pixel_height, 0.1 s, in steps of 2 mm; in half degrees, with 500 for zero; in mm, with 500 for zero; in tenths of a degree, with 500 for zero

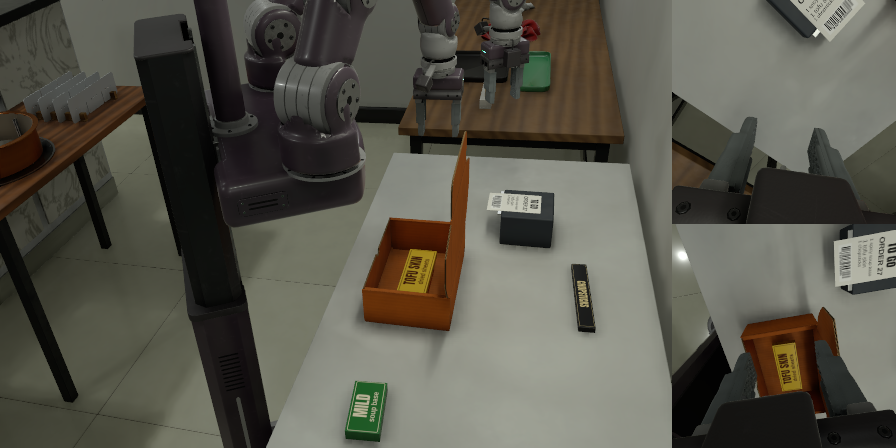R 164 590 1271, 0 100 0, 97 0 -26, 59. L 330 595 1438, 0 100 0, -97 0 -25, 51. Base. Camera 1666, -4 53 84, 100 8 0

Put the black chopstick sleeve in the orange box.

R462124542500500499497 L502094536500500500500 B500500500
